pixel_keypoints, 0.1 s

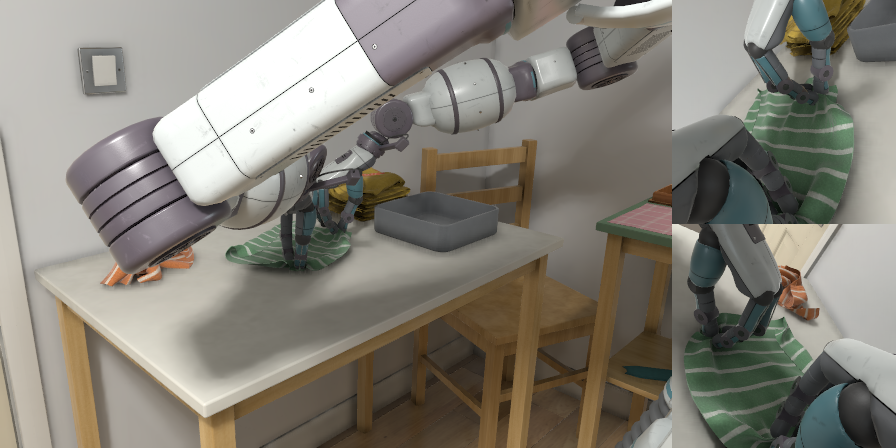R 5 1 1308, 0 95 31, -99 5 -15, 0, tips 22 51 152, 29 70 154, 5 68 153. L -72 67 1171, 0 95 31, 22 30 -93, 0, tips 22 -51 151, 30 -70 153, 6 -70 152. Camera 439, 0 -95 -30

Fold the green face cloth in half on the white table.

R501418500t501511496i500491497m500499499 L461464500463557499461552499t501493497i500506498m500500500
